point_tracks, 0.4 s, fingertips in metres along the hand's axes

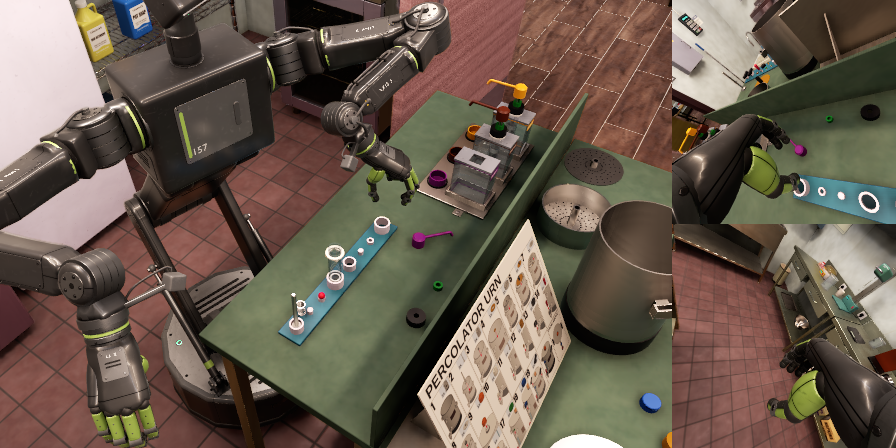R -274 273 848, 1 69 72, 30 69 -66, 50, tips 15 14 124, 21 79 125, 4 80 125, -12 80 122, -27 82 109. L 118 -58 1268, 1 68 73, -100 -3 5, 46, tips 15 -16 124, 24 -78 125, 6 -77 125, -10 -40 66, -22 -39 59. Base. Camera 1066, -1 -69 -73
0: (123.3, 369.1, 0.762)
1: (143.6, 390.2, 0.871)
2: (148.0, 433.8, 0.825)
3 thumb: (0.015, 0.014, 0.124)
4 index: (0.021, 0.079, 0.125)
5 middle: (0.004, 0.080, 0.125)
6 ring: (-0.012, 0.080, 0.122)
7 little: (-0.027, 0.082, 0.109)
10: (392.4, 153.8, 1.180)
11: (374.0, 195.7, 1.269)
12: (404.6, 196.7, 1.266)
13 thumb: (0.015, -0.016, 0.124)
14 index: (0.024, -0.078, 0.125)
15 middle: (0.006, -0.077, 0.125)
16 ring: (-0.010, -0.040, 0.066)
17 little: (-0.022, -0.039, 0.059)
base: (0.000, 0.000, 0.000)

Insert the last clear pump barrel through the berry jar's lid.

0: (123.3, 369.2, 0.762)
1: (143.5, 390.2, 0.871)
2: (148.0, 434.0, 0.825)
3 thumb: (0.015, 0.015, 0.124)
4 index: (0.021, 0.080, 0.125)
5 middle: (0.004, 0.079, 0.125)
6 ring: (-0.012, 0.081, 0.122)
10: (356.1, 173.8, 1.139)
11: (340.6, 212.5, 1.235)
12: (370.2, 221.0, 1.217)
13 thumb: (0.014, -0.016, 0.125)
14 index: (0.023, -0.078, 0.125)
17 little: (-0.021, -0.039, 0.059)
